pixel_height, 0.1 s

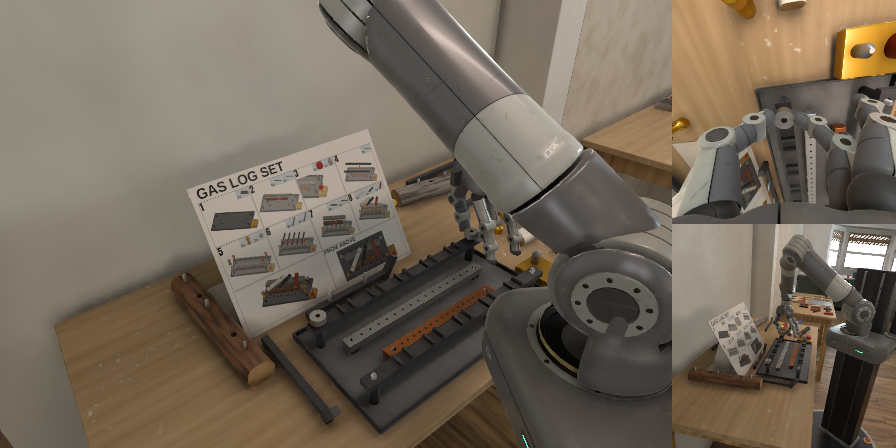R 261 554 828, 0 100 0, 43 0 -90, 23, tips 0 -24 176, 30 95 176, 0 22 178, -30 94 176. Base. Camera 644, -3 54 84, 100 6 0

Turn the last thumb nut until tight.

R472228089499542500501t500498500i500500500m500501500r500500500 B500500500
